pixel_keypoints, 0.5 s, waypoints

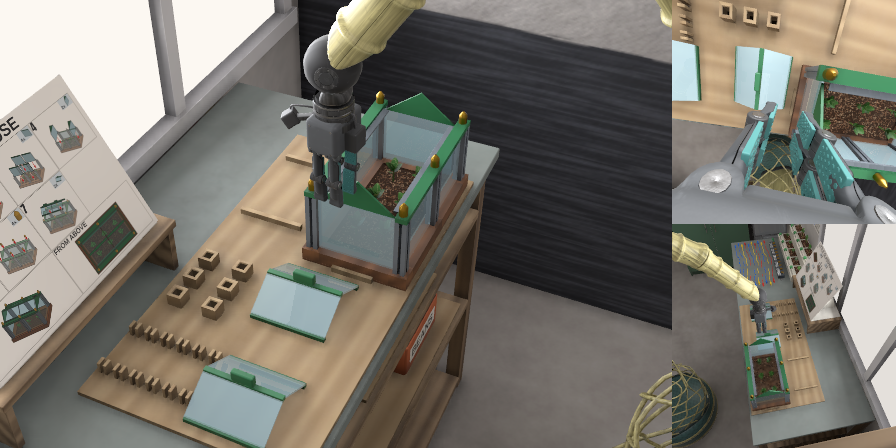R -1 -61 1542, 2 75 66, 53 -56 63, 28. Camera 1188, -1 -76 -65

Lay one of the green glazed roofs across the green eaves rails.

R464444517460542515473515516
